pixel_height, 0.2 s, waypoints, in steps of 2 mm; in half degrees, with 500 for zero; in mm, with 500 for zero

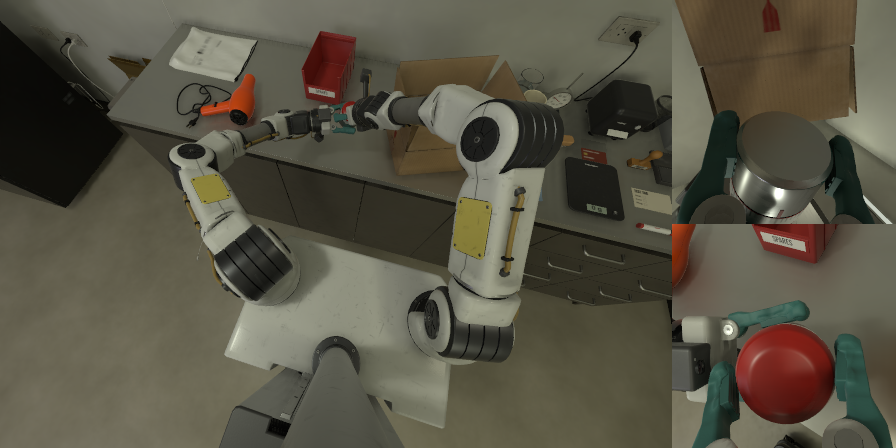R 44 562 580, -31 68 66, 92 4 40, 72. L 43 590 592, 99 3 15, -12 -38 92, 64. Camera 1608, 0 92 38, 100 0 0

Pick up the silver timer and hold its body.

R350112525482499493500 L349117510500500500490
